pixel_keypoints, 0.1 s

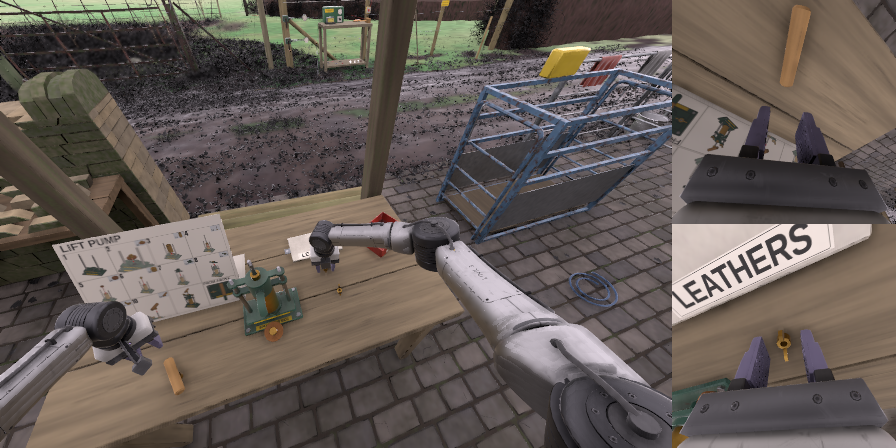R -39 153 854, 0 68 74, 99 -9 8, 40. L -470 305 582, 0 67 74, -74 50 -45, 34. Base. Camera 1520, 0 -67 -74

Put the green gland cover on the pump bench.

R487526482 L277657500299693500323670500 B500500500
